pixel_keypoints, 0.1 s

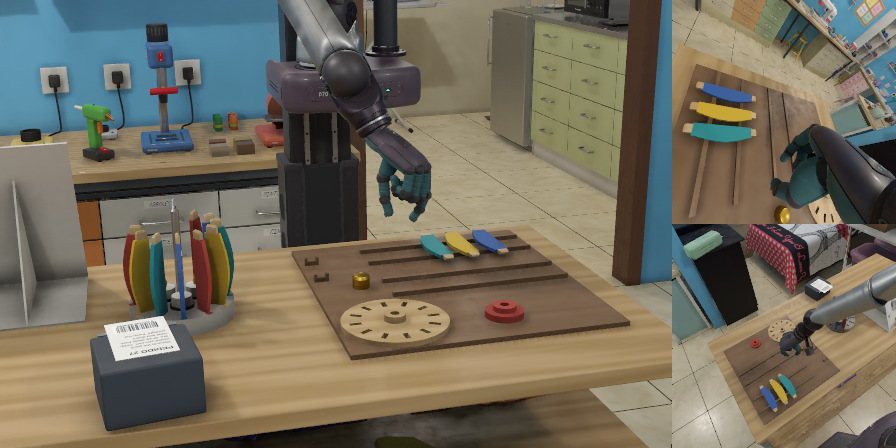R 106 -21 1541, -10 96 28, 93 19 -32, 14, tips 15 26 124, 15 68 125, 6 43 74, -10 40 66, -21 39 59. Base. Camera 561, -3 -95 -30

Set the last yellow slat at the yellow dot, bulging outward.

R609380514597486512615486518t500500500i500500501m500500500r500500500l501499499
